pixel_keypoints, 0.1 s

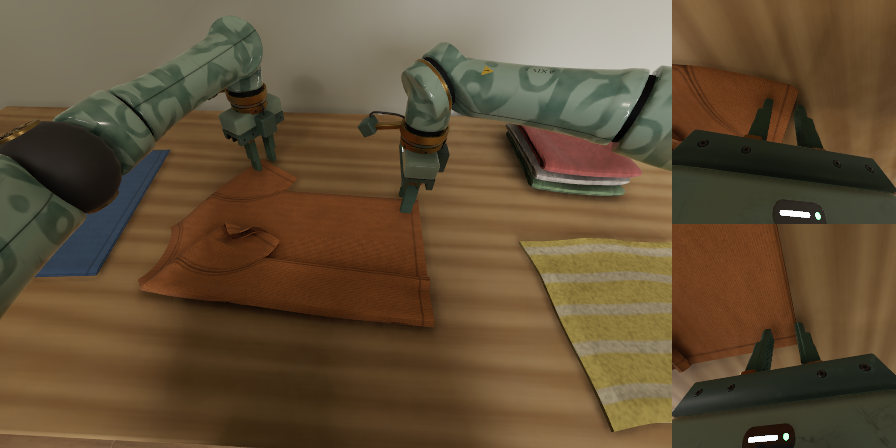R 130 -47 525, 0 65 76, 11 -76 65, 31. L -154 -137 598, 1 64 77, 60 -62 50, 31. Base. Head 3 50. Camera 1193, 0 -64 -77

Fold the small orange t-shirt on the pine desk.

R581384510567481508566452508 L415328507436399506420417506 B500500500 E500500
